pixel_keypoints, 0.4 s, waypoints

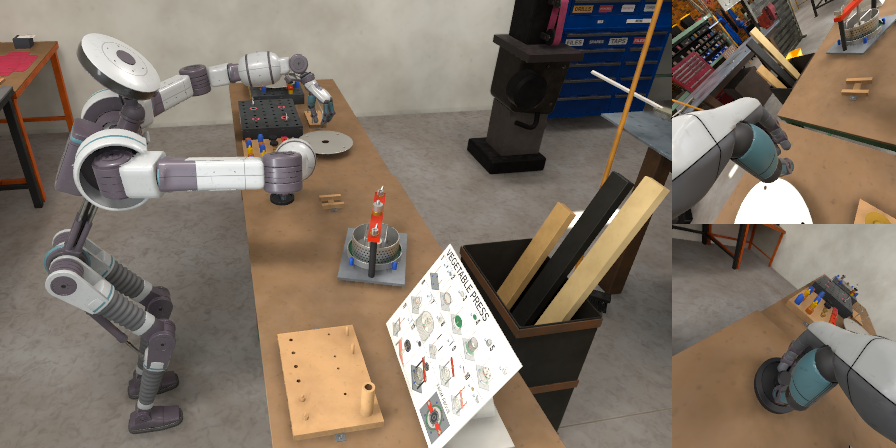R -221 -125 2210, -2 84 53, -38 -50 77, 24, tips 22 34 153, 30 79 154, 6 78 154. L -71 -458 2395, -2 84 55, -89 -26 36, 16, tips 21 -40 153, 30 -76 155, 6 -76 155. Base. Camera 1107, 3 -84 -54

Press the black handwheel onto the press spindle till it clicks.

R445396485447439488444435483t501516496i499489497m500496498 Lt500500500i500500500m500499499 B500500500
